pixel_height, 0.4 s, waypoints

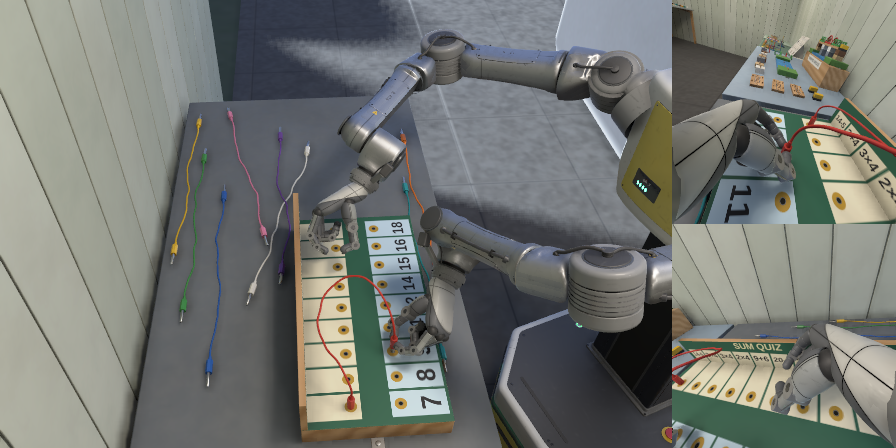R -1 937 855, 2 71 -71, -100 0 -3, 11, tips 17 31 122, 18 70 123, 7 47 80, -11 44 71. L 112 982 669, -75 63 -18, -26 -4 96, 0, tips 18 -40 122, 19 -64 123, 7 -49 68, -11 -46 60. Base. Camera 1056, 0 71 71, 100 0 0

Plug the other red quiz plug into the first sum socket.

R331246121499501500499t500501500i500500500m500500499r500500500 L392343070499467500499t501479491i503519491m500500500r500500501 B499500500
